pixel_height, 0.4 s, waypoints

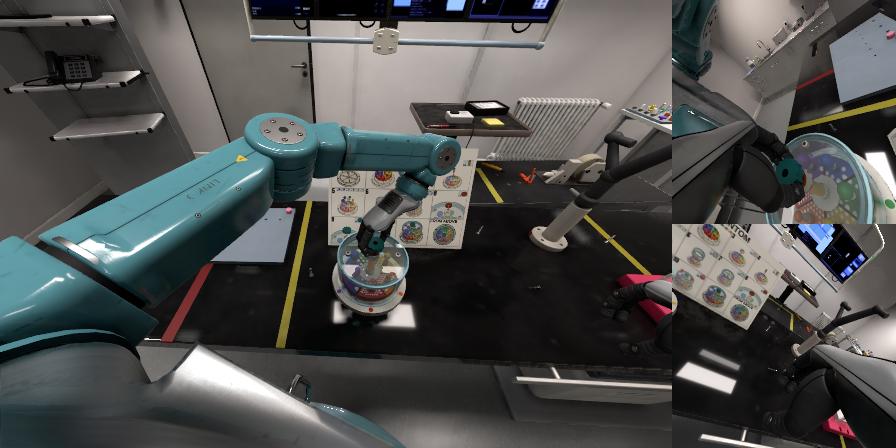R 442 361 128, -1 100 0, 39 0 92, 40, tips 15 19 125, 21 74 125, 4 75 125. L 90 398 331, 1 100 -2, 80 1 60, 31, tips 17 -24 124, 24 -69 125, 7 -70 126. Base. Head 23 45. Camera 562, 0 71 70, 100 0 0

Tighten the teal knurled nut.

R621330201500500500499t500500500i500500500m500500500 L374243164501493500504t500503500i500498500m500498500 E500500
